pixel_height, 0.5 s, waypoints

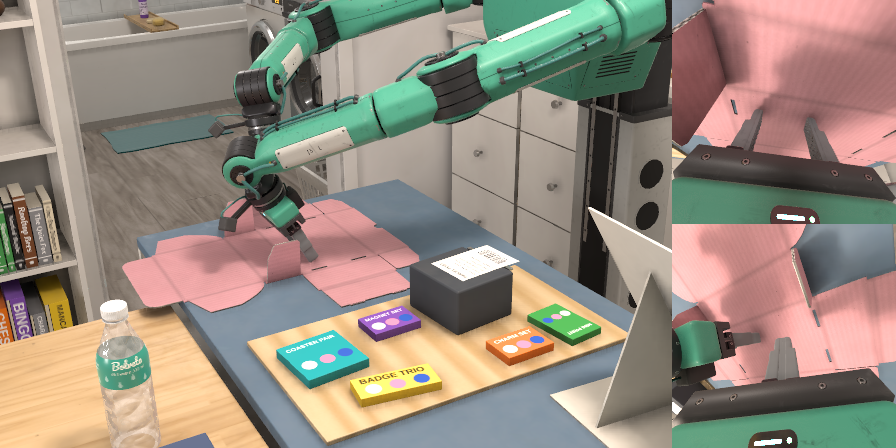R -145 595 1542, 11 96 -26, -21 28 94, 0. L -92 658 1436, 42 89 20, -44 0 90, 56. Base. Camera 676, -2 39 92, 100 5 0

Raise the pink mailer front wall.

R334192067518568492500 L303253004500500502500 B500500500
